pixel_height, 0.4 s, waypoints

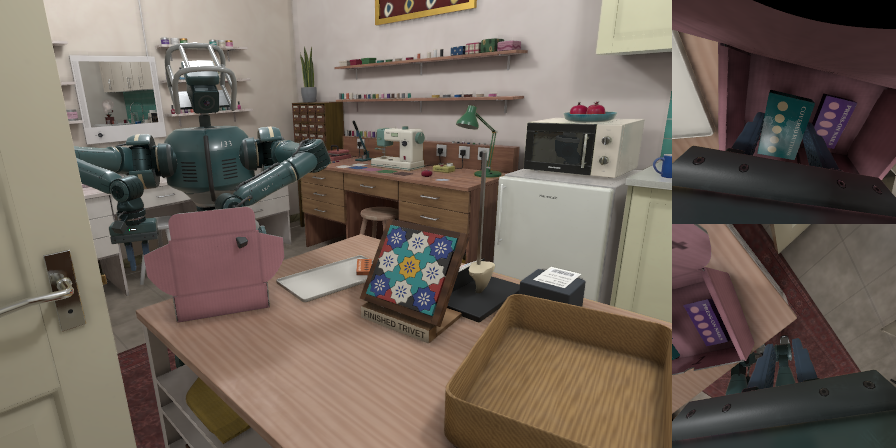R -542 429 1113, -1 100 1, -96 0 -29, 24. L -296 491 1141, -1 100 0, -96 -1 -27, 53. Base. Camera 557, -1 29 96, 100 4 0

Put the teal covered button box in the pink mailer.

R140264128 L237292022500500500498 B500500500
